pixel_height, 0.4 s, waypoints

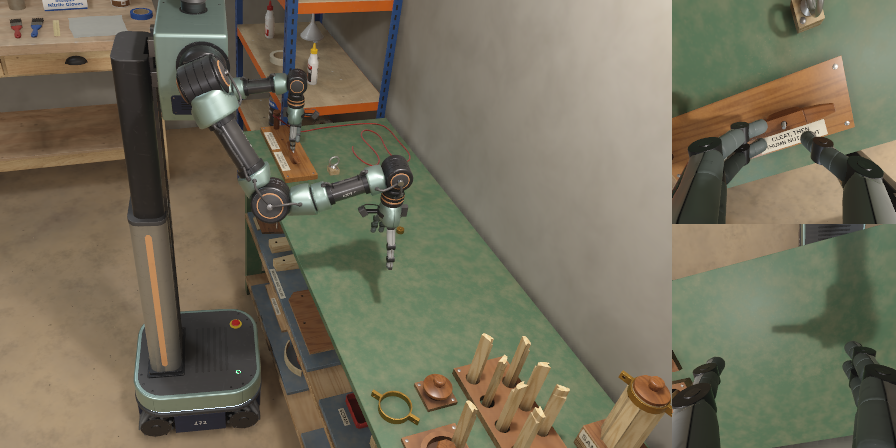R 224 1057 1244, 0 100 0, -17 0 99, 126, tips 0 -75 146, 12 74 147, -12 74 147. L -48 1150 1889, 0 100 0, -5 0 -100, 36, tips 0 27 145, 12 -26 147, -12 -26 147. Base. Camera 1246, 6 62 78, 100 -9 0

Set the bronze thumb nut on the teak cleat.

R382244190t500500500i500500500m500500500 L293141096500500500501t500500500i500500500m500500500 B500496490
